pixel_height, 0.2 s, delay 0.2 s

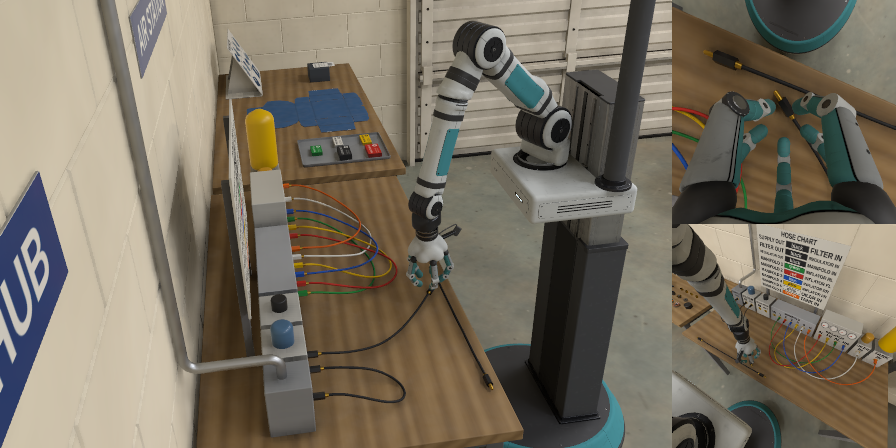R 202 1066 1567, 6 99 12, -42 14 -90, 45, tips 0 -30 147, 28 -10 147, 17 25 147, -18 25 146, -29 -9 146. Base. Camera 1118, -3 49 87, 100 5 0

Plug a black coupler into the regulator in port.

R429288019499503501499t500500500i500500500m500500500r500501500l500500500 B500500500
